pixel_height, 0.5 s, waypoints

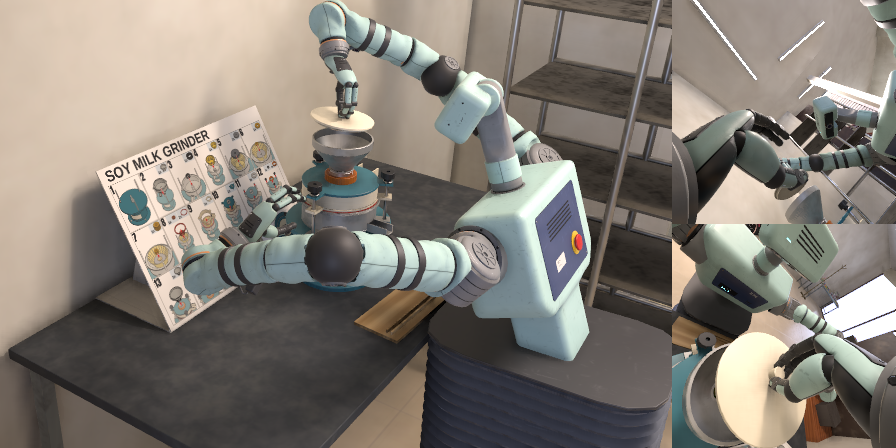R 40 574 1630, -10 99 -7, 42 -2 -91, 9, tips 14 31 103, 19 54 105, 5 50 104. L -43 660 1311, 70 16 69, -22 98 0, 47, tips 13 -9 104, 18 -68 105, 4 -69 105. Base. Camera 978, 2 46 89, 100 -5 0

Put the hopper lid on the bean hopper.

R340122371502499495491t501520491i498487496m500491495 L295211318500500500501t500500500i500500500m500500500 B500500500
